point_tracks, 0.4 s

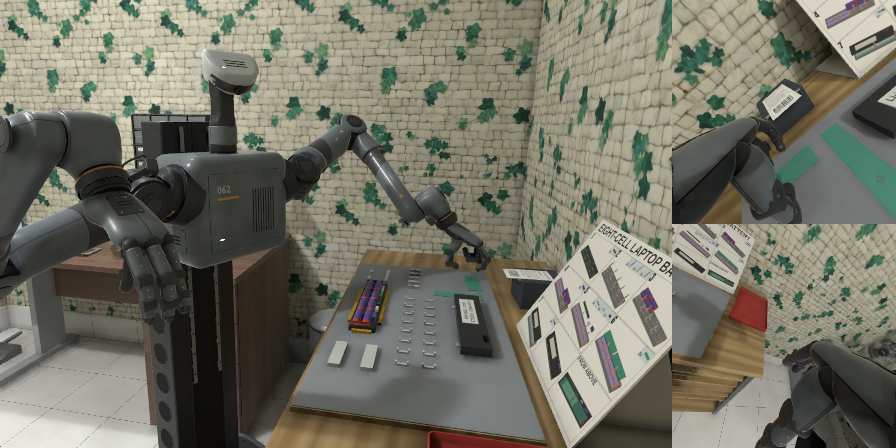R -243 91 592, -2 98 21, 78 15 -60, 96, tips 17 -13 122, 29 106 123, 6 107 125, -18 107 121. L 370 129 1286, 2 98 20, -96 -4 27, 27, tips 17 -16 108, 27 -77 109, 6 -44 75, -13 -40 67. Base. Camera 461, 2 -98 -22
0: (141.8, 202.1, 0.567)
1: (125.8, 283.0, 0.627)
2: (173.8, 304.6, 0.557)
3: (0.017, -0.013, 0.122)
4: (0.029, 0.106, 0.123)
5: (0.006, 0.107, 0.125)
6: (-0.018, 0.107, 0.121)
10: (467.8, 227.1, 1.261)
11: (457.4, 268.1, 1.292)
12: (474.9, 269.2, 1.279)
13: (0.017, -0.016, 0.108)
14: (0.027, -0.077, 0.109)
15: (0.006, -0.044, 0.075)
16: (-0.013, -0.040, 0.067)
base: (0.000, 0.000, 0.000)

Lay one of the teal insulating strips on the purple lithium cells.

0: (142.0, 202.1, 0.567)
1: (126.0, 282.9, 0.627)
2: (173.9, 304.6, 0.557)
4: (0.029, 0.106, 0.124)
10: (473.8, 232.5, 1.287)
11: (463.1, 272.9, 1.314)
12: (479.8, 272.9, 1.313)
14: (0.026, -0.077, 0.109)
15: (0.006, -0.044, 0.074)
16: (-0.013, -0.041, 0.066)
